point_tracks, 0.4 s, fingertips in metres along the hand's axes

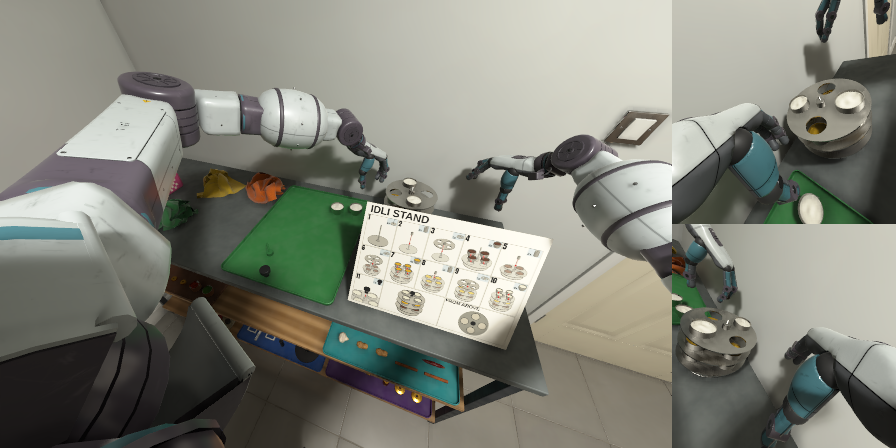R 501 -114 753, -6 57 82, -27 -80 53, 119, tips 21 -14 152, 30 130 154, 6 130 154. L 138 -168 867, 1 73 69, -80 42 -43, 66, tips 22 -15 153, 34 -101 155, 9 -101 154. Base. Head 42 43. Camera 630, 0 -73 -69
0: (508.9, 160.5, 0.654)
1: (497.7, 204.6, 0.716)
2: (471.8, 174.8, 0.790)
3 thumb: (0.021, -0.014, 0.152)
4 index: (0.030, 0.130, 0.154)
5 middle: (0.006, 0.130, 0.154)
10: (374.0, 150.1, 0.784)
11: (362.3, 183.3, 0.848)
12: (378.5, 175.9, 0.885)
13 thumb: (0.022, -0.015, 0.153)
14 index: (0.034, -0.101, 0.155)
15 middle: (0.009, -0.101, 0.154)
base: (0.000, 0.000, 0.000)
head: (0.735, 0.758)

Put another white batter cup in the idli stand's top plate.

0: (508.6, 160.8, 0.655)
1: (497.5, 204.9, 0.716)
2: (471.6, 175.0, 0.791)
5 middle: (0.006, 0.130, 0.155)
10: (352.4, 157.8, 0.796)
11: (344.8, 191.3, 0.854)
12: (356.7, 181.1, 0.904)
head: (0.735, 0.757)
